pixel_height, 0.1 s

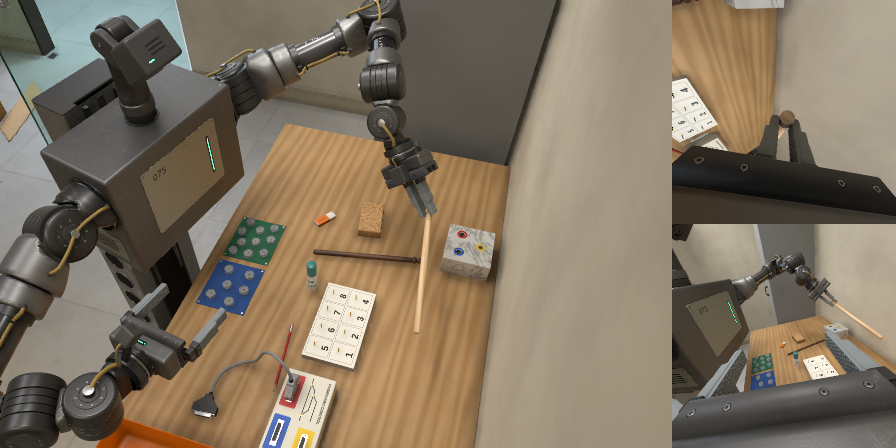R -242 753 484, 45 13 88, 89 -7 -45, 110. L 195 851 786, 42 67 -61, 64 -69 -32, 15. Base. Camera 1145, 0 75 66, 100 0 0

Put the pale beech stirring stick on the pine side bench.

R189303392 L420219269490492517485 B500500500
